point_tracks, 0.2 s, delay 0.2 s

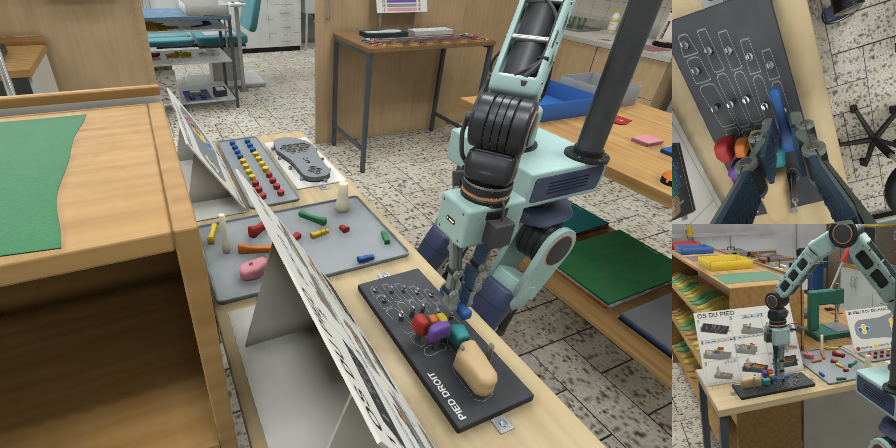R 194 112 667, -3 83 55, 93 -19 33, 15. Base. Camera 1389, 3 -83 -55
0: (473.9, 231.5, 0.601)
1: (448.7, 296.7, 0.662)
2: (467.3, 291.3, 0.673)
base: (0.000, 0.000, 0.000)

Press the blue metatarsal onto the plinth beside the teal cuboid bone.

0: (471.9, 240.1, 0.610)
1: (448.6, 303.3, 0.672)
2: (464.2, 298.6, 0.682)
